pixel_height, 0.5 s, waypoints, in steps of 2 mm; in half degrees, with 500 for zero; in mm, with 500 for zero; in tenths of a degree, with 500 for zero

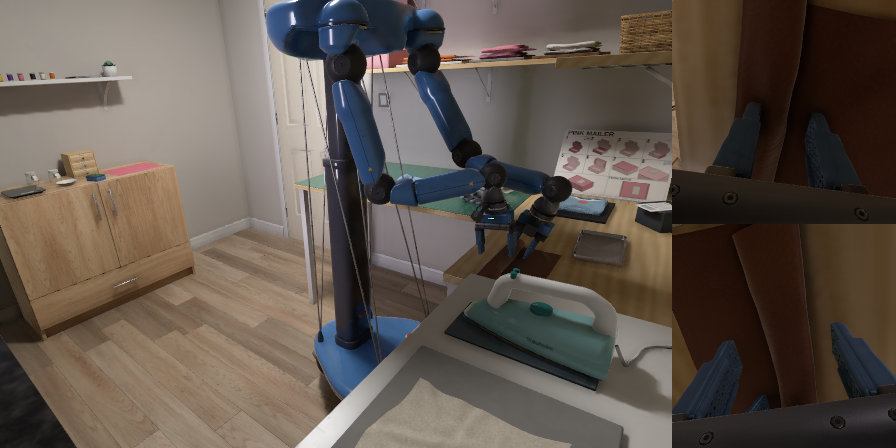R 444 520 1065, 10 99 -9, -76 13 64, 78. L 540 552 1127, -27 93 23, 71 36 -60, 40. Base. Camera 1380, -2 36 93, 100 6 0

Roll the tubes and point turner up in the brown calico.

R496251428503500502500 L521245422487500485520 B500500500
